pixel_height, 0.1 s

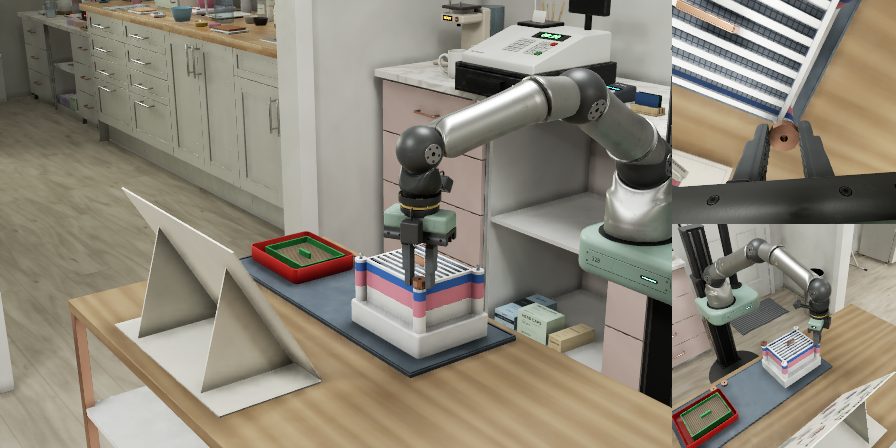R 126 621 1500, 1 100 0, 89 0 -46, 26. Base. Camera 771, -1 33 94, 100 2 0

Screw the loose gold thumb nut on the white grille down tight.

R419278150500476500510 B500500500
